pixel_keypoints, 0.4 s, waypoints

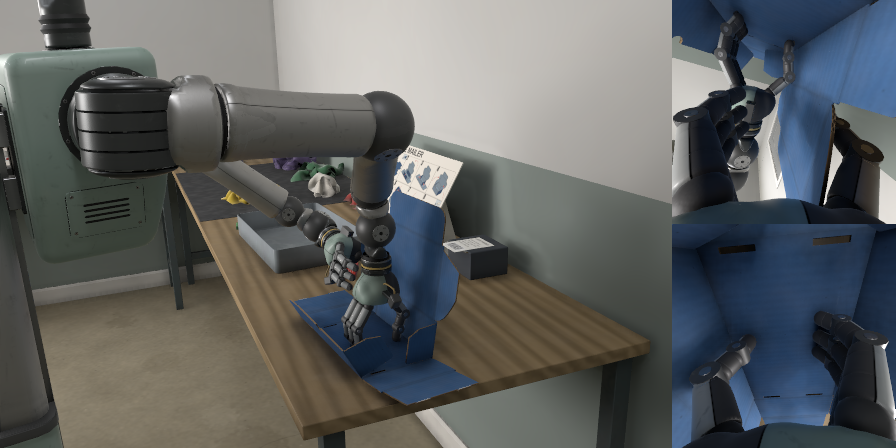R 84 231 1256, 4 96 28, -91 15 -38, 67, tips 0 -43 145, 23 42 147, 0 42 147, -23 42 147. L 71 110 1346, 50 45 -74, 82 2 57, 87, tips 0 53 145, 23 -50 147, 0 -51 147, -23 -51 147. Base. Camera 1425, -5 -96 -29

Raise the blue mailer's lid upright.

R538600503557674502522689504t500501500i500497501m500497501r500497501 L506534496549579495508598515t500498500i500500500m500500500r500501500 B500500500
